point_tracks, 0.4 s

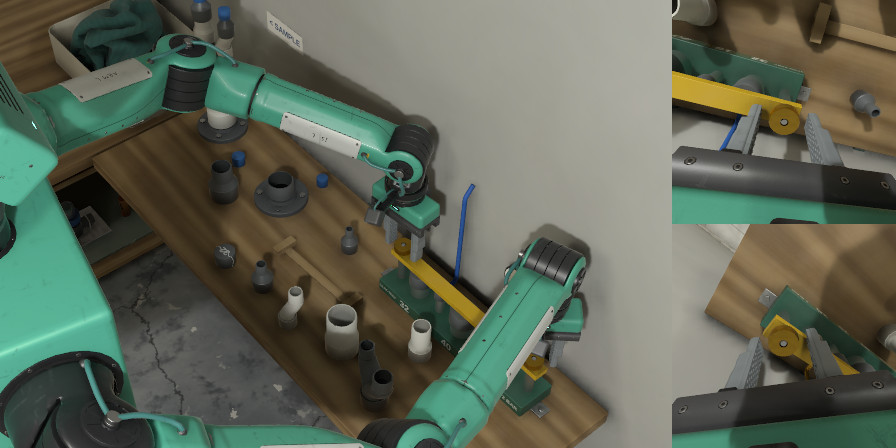R 304 204 1624, 1 68 73, -100 -4 6, 48. L 115 35 1787, 2 69 72, -69 -51 51, 48. Base. Camera 2190, -1 -69 -73
0: (543.2, 306.9, 1.537)
1: (555.5, 356.7, 1.622)
2: (510.8, 354.4, 1.627)
10: (404.9, 193.1, 1.700)
11: (388.4, 233.1, 1.804)
12: (417.5, 254.2, 1.770)
base: (0.000, 0.000, 0.000)

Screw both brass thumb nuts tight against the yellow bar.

0: (544.0, 308.5, 1.536)
1: (546.1, 343.4, 1.641)
2: (520.3, 370.4, 1.608)
10: (404.7, 193.6, 1.701)
11: (382.4, 245.8, 1.786)
12: (422.3, 242.5, 1.790)
